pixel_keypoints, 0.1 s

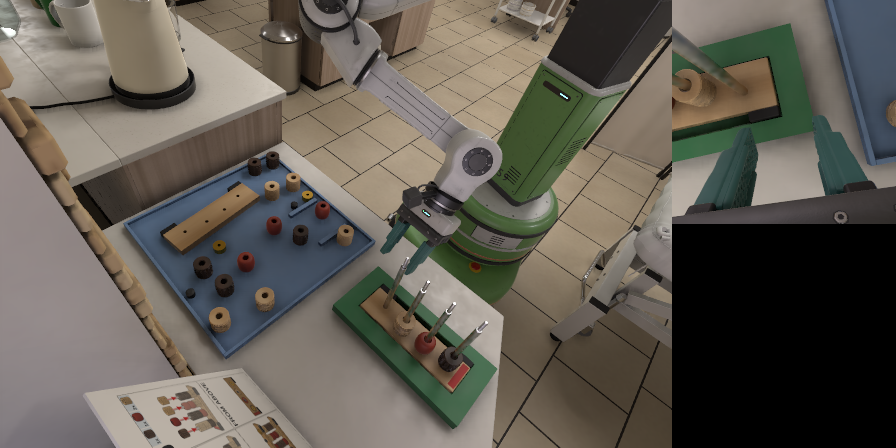R 119 63 698, -47 78 42, -66 -62 42, 48. Base. Camera 1366, 11 -63 -77

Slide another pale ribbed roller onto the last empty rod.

R572448538552541535527507533 B500500500
